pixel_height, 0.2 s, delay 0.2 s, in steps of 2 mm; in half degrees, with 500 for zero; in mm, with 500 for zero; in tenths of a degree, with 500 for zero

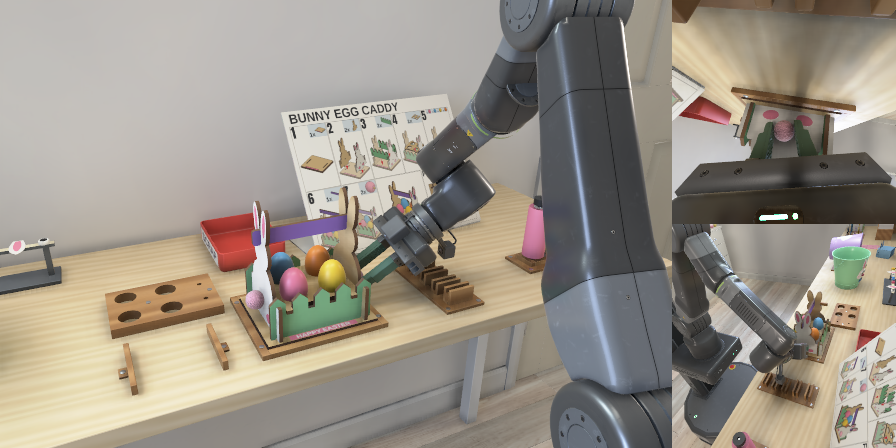R 41 440 792, -78 60 -19, 41 26 -87, 28. Base. Camera 1269, 0 40 92, 100 -1 0

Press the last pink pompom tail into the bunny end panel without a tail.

R357275415500500500516 B500500500
